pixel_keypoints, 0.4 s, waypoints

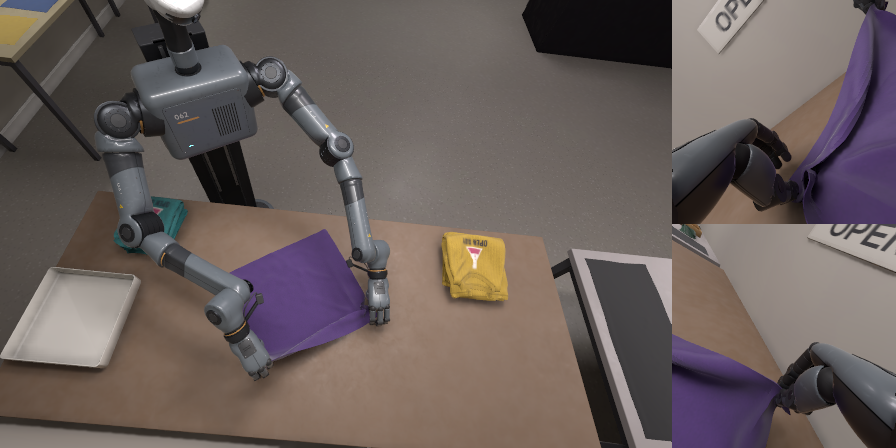R -196 391 878, 6 65 76, 57 60 -56, 0, tips 16 43 124, 24 53 126, 6 50 126, -13 48 121. L 124 307 1057, -1 80 60, -11 -60 80, 28, tips 17 -25 124, 26 -70 125, 6 -70 125, -15 -70 121. Base. Camera 1085, 7 -49 -87

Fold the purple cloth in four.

R419685500t504531485i498481491m500489494r499500500 L541599503536624507541645500t499503501i500501500m500500500r500501500 B500500500
